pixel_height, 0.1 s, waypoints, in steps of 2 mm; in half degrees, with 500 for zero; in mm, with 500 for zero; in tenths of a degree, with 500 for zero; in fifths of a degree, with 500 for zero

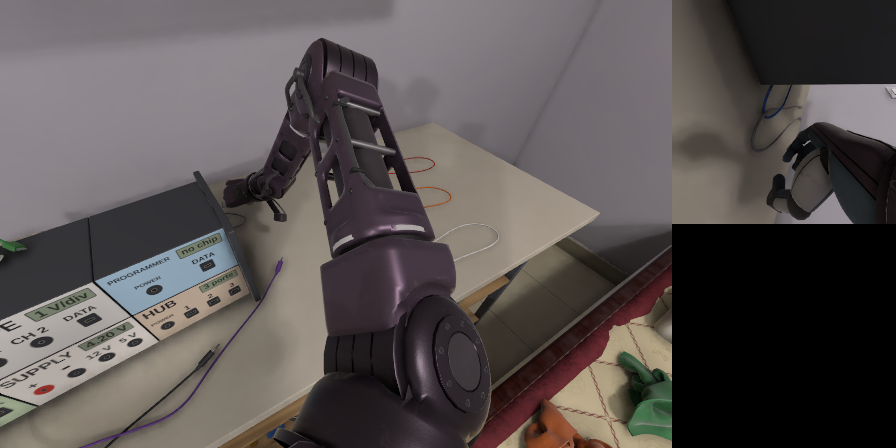R -246 462 549, -18 71 68, -97 0 -26, 9, tips 15 24 91, 15 55 92, 5 36 62, -8 34 55, -18 33 50. Base. Head -65 44. Camera 1298, 0 70 71, 100 0 0

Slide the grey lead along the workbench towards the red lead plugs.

R239206414500489500499t500500499i499499499m499500500l500500500 B500499500 E502499
